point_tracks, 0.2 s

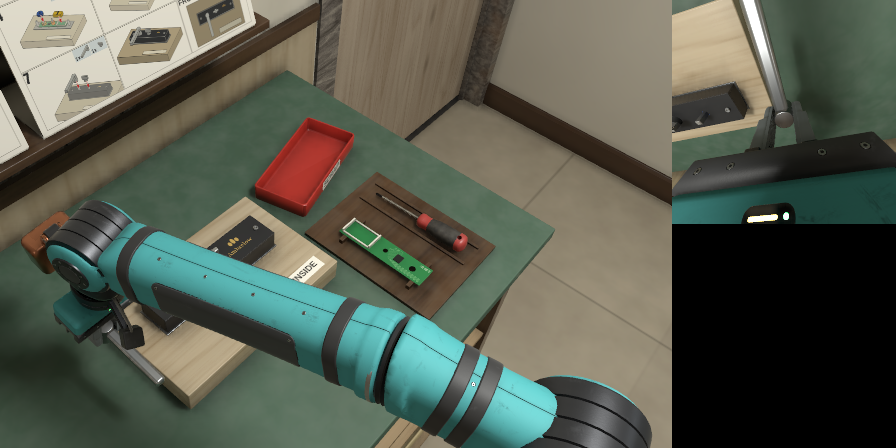R -323 147 983, -22 55 81, -63 55 -54, 23. Base. Camera 992, 8 -65 -75
0: (99.6, 287.8, 0.886)
1: (116.6, 318.6, 0.995)
2: (91.5, 338.2, 0.971)
base: (0.000, 0.000, 0.000)

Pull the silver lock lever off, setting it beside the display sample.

0: (94.5, 326.7, 0.914)
1: (103.7, 356.1, 1.017)
2: (91.8, 365.8, 1.006)
